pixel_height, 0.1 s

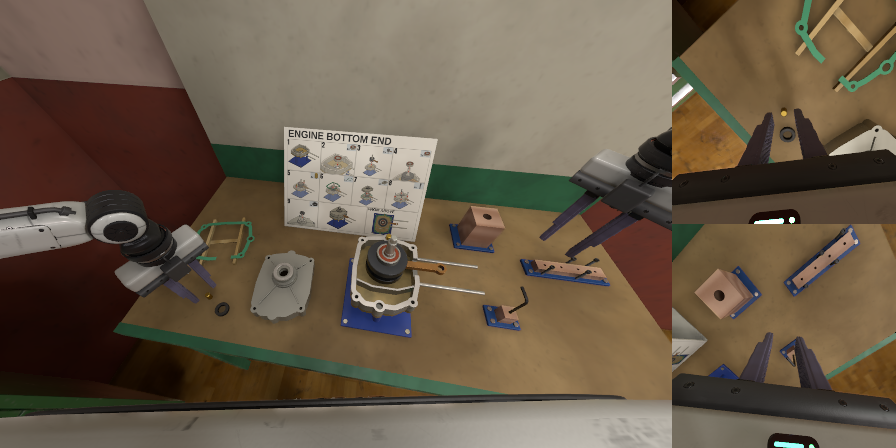R 442 362 251, 0 100 -1, 56 0 -83, 36. L -314 502 212, 0 100 0, 59 0 81, 34. Base. Camera 551, 0 77 63, 100 0 0

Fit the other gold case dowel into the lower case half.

R560241189 L203291034500500500490 B500500500
